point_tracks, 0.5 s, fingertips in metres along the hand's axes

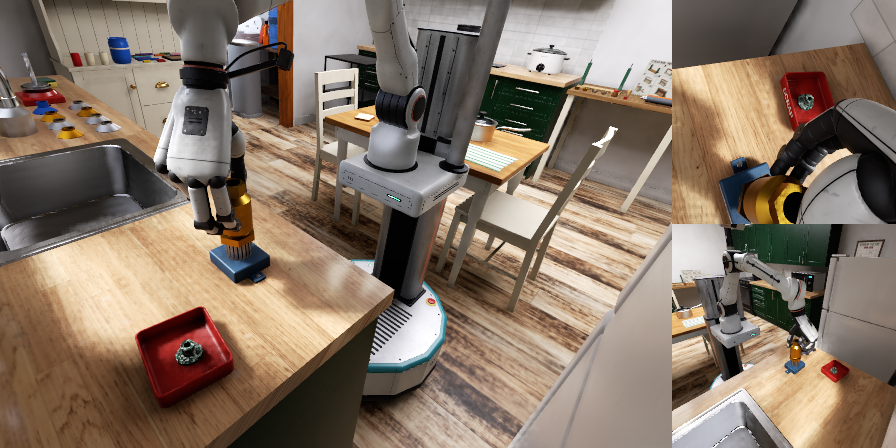R -178 -33 596, -1 58 81, -12 81 -58, 55, tips 20 27 177, 34 102 178, 8 104 178, -14 58 81, -31 59 74. Base. Camera 449, 7 -83 -55
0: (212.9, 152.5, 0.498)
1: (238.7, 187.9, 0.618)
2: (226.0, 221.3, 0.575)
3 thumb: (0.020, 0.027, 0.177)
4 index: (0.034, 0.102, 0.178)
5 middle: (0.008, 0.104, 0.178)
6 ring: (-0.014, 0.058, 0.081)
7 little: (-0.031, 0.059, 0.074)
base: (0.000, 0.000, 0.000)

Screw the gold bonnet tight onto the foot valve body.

0: (194.9, 148.0, 0.512)
1: (246.3, 194.9, 0.605)
2: (216.6, 214.1, 0.589)
3 thumb: (0.025, 0.063, 0.168)
4 index: (0.032, 0.087, 0.175)
5 middle: (0.008, 0.086, 0.172)
6 ring: (-0.014, 0.060, 0.080)
7 little: (-0.030, 0.059, 0.073)
